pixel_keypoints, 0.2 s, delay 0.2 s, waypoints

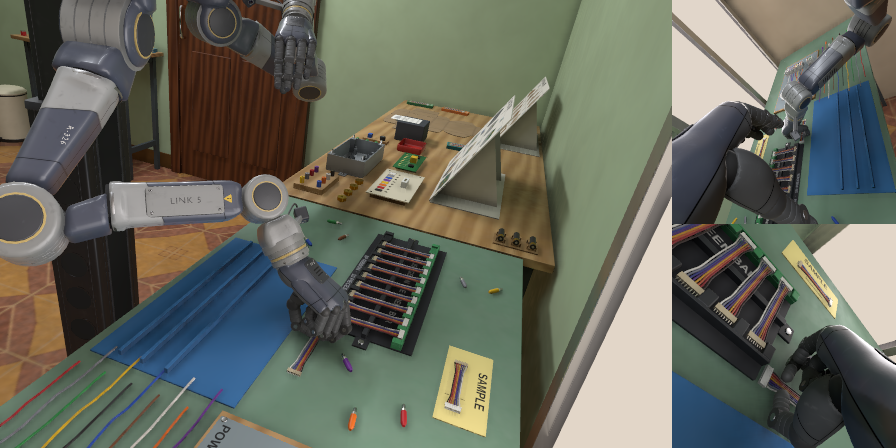R -32 183 742, -16 95 28, 94 23 -26, 3, tips 18 33 106, 19 58 108, 7 44 65, -11 43 57, -22 42 52. L -103 -267 910, -11 98 19, -8 -20 98, 96, tips 15 12 123, 21 -106 124, 4 -106 125, -13 -107 122, -28 -104 102. Base. Camera 490, 12 -89 -44

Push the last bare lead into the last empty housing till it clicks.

R492566505475667505486673506t500503498i501495497m500500499r500500500l501499500 L452194500447296500445288500 B500500500
